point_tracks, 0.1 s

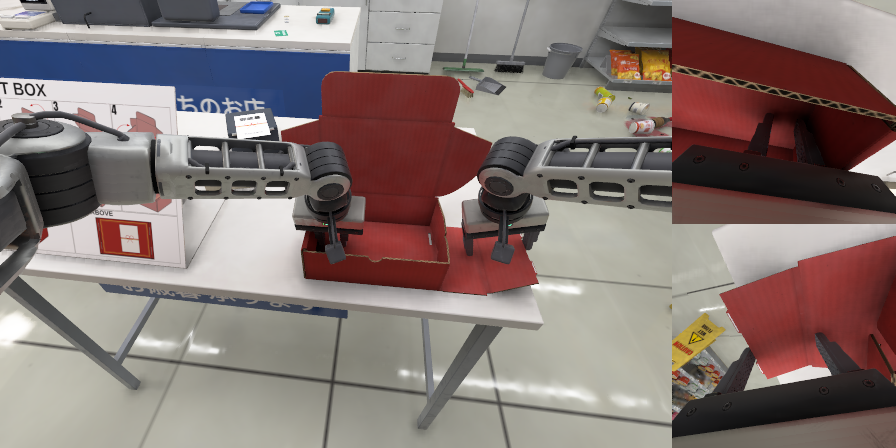R 288 38 580, 32 53 79, -95 13 30, 84. L -6 28 611, 4 46 88, -99 -8 8, 30. Base. Head 8 45. Camera 1268, 0 -71 -71
0: (502.2, 206.0, 0.486)
1: (529.4, 240.9, 0.565)
2: (465.6, 247.7, 0.596)
10: (328.1, 205.3, 0.505)
11: (318.5, 237.0, 0.613)
12: (345.0, 239.1, 0.609)
base: (0.000, 0.000, 0.000)
head: (0.139, 0.787)

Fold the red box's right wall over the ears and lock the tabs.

0: (500.8, 200.9, 0.481)
1: (522.7, 238.9, 0.564)
2: (460.8, 243.4, 0.590)
10: (327.0, 211.1, 0.515)
11: (318.0, 241.9, 0.623)
12: (343.4, 243.9, 0.619)
head: (0.137, 0.786)
